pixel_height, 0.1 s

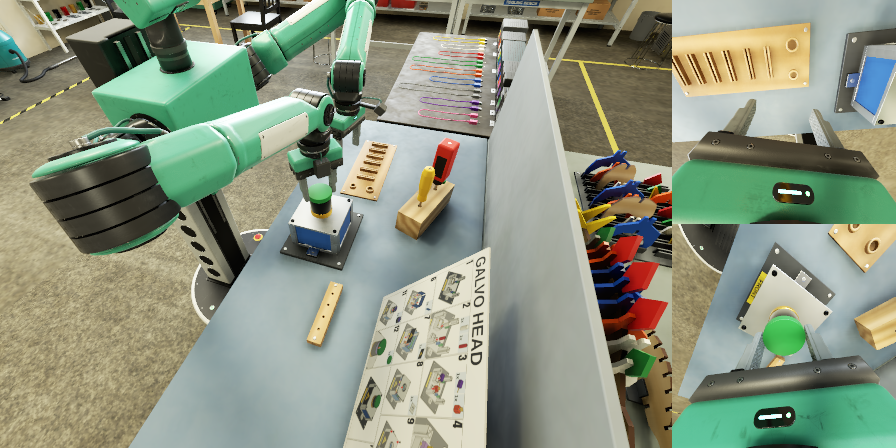R -55 502 543, 1 100 1, 90 -1 43, 59. L 18 535 759, 0 100 0, -57 -1 -82, 80. Base. Camera 666, -2 75 66, 100 3 0

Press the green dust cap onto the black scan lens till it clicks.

R319191160500500500490 L347148131 B500500500
